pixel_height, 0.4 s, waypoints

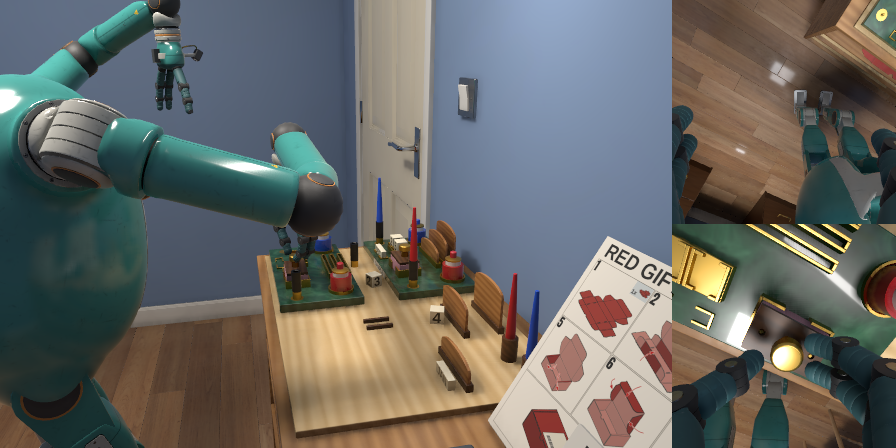R -99 407 1084, 0 100 0, 65 1 -76, 29, tips 0 -24 146, 12 23 146, -12 23 146. L -392 124 1352, 0 100 -1, 62 -1 -78, 126, tips 0 75 145, 12 -74 147, -12 -74 147. Base. Camera 507, -1 31 95, 100 3 0

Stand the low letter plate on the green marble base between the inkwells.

R306245122500487500501t500500500i500500500m500500500 L175105383 B500500500
